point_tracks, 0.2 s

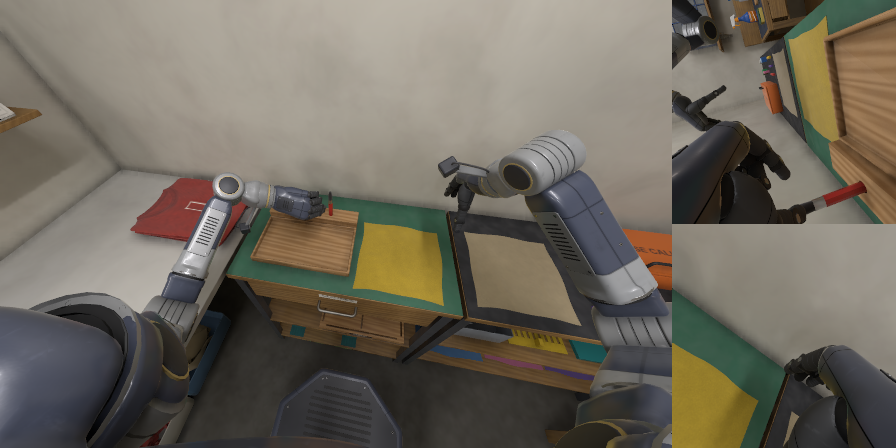R 282 -36 537, 0 64 76, 18 -75 63, 96, tips 15 -12 123, 21 106 124, 4 106 125, -13 107 122, -28 104 102. L -56 -57 657, 53 -21 82, -79 -47 40, 16, tips 15 -25 125, 15 -68 126, 6 -44 74, -10 -40 66, -22 -39 60. Base. Camera 608, 0 -64 -77
0: (476.8, 165.9, 0.445)
1: (456.5, 226.4, 0.500)
2: (449.2, 191.9, 0.573)
3: (0.015, -0.012, 0.123)
4: (0.021, 0.106, 0.124)
5: (0.004, 0.106, 0.125)
6: (-0.013, 0.107, 0.122)
7: (-0.028, 0.104, 0.102)
10: (286.9, 210.2, 0.558)
11: (311.4, 200.8, 0.664)
12: (320.6, 206.1, 0.650)
13: (0.015, -0.025, 0.125)
14: (0.015, -0.068, 0.126)
15: (0.006, -0.044, 0.074)
16: (-0.010, -0.040, 0.066)
17: (-0.022, -0.039, 0.060)
base: (0.000, 0.000, 0.000)

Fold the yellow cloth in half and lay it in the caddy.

0: (476.8, 165.9, 0.445)
1: (456.4, 226.4, 0.500)
2: (449.2, 191.9, 0.573)
10: (286.9, 210.1, 0.559)
11: (311.3, 200.7, 0.664)
12: (320.8, 206.2, 0.650)
13: (0.016, -0.025, 0.125)
14: (0.015, -0.070, 0.126)
15: (0.006, -0.044, 0.075)
17: (-0.021, -0.039, 0.060)
